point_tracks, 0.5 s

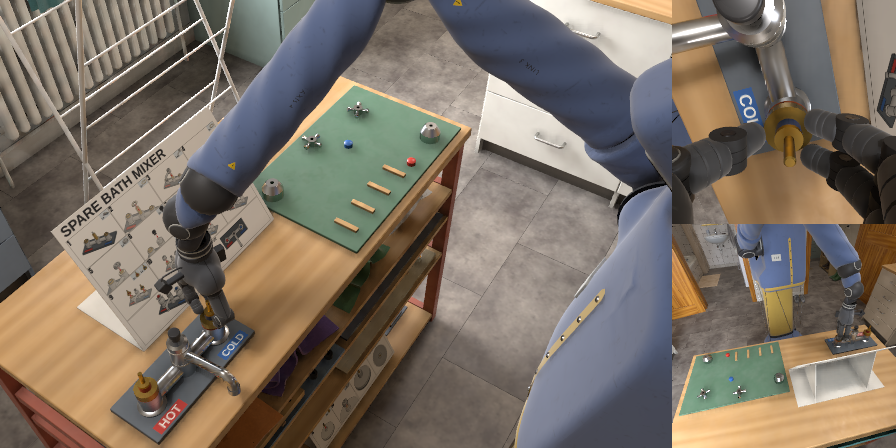R -236 163 1328, 2 67 74, -62 -58 53, 28, tips 0 -26 176, 15 25 178, -15 25 177. Base. Camera 1192, -1 -67 -74
0: (200.1, 270.1, 1.239)
1: (216.9, 317.7, 1.315)
2: (203.4, 301.3, 1.341)
3: (0.000, -0.026, 0.176)
4: (0.015, 0.025, 0.178)
5: (-0.015, 0.025, 0.177)
base: (0.000, 0.000, 0.000)

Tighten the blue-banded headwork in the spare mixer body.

0: (199.8, 270.2, 1.238)
1: (215.9, 316.9, 1.316)
2: (204.1, 302.5, 1.339)
3: (0.000, -0.022, 0.176)
4: (0.015, 0.026, 0.178)
5: (-0.015, 0.022, 0.177)
